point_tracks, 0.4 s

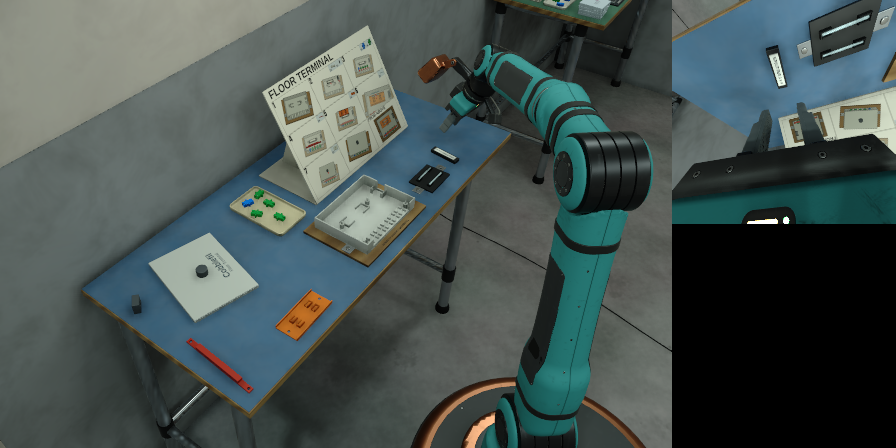R 293 -259 1591, -32 45 83, -69 50 -53, 36. Camera 1010, 0 -73 -69
0: (472.6, 93.5, 1.491)
1: (455.4, 118.1, 1.606)
2: (442.5, 127.0, 1.577)

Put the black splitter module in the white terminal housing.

0: (469.2, 112.2, 1.528)
1: (452.6, 134.8, 1.643)
2: (439.9, 143.9, 1.613)
